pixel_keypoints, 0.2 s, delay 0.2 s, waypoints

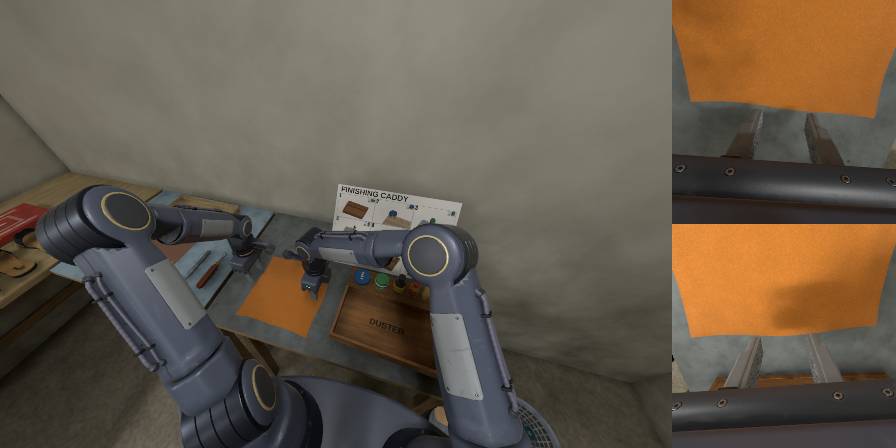R -61 213 727, 0 72 69, 28 -66 69, 44. L -279 168 775, 0 73 69, -29 66 -70, 43. Base. Camera 722, 0 -72 -69

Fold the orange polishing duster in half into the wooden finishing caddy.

R480579548 L414552546418594542427572540 B499500500
